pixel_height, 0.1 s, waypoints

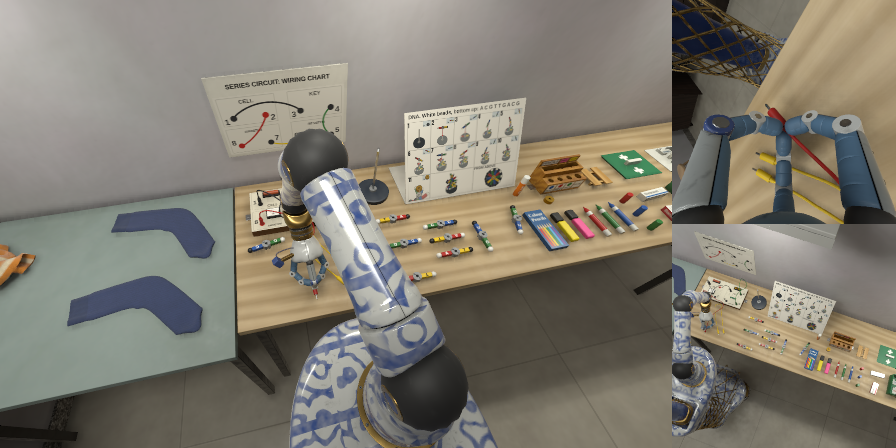R -62 781 375, 17 83 -54, -24 56 79, 5, tips 0 -11 131, 9 5 132, -9 5 132. Base. Head -14 53. Camera 813, 0 80 60, 100 0 0

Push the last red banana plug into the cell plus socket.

R312281049500500500497t500500500i497499498m502500498 B500500500 E500499
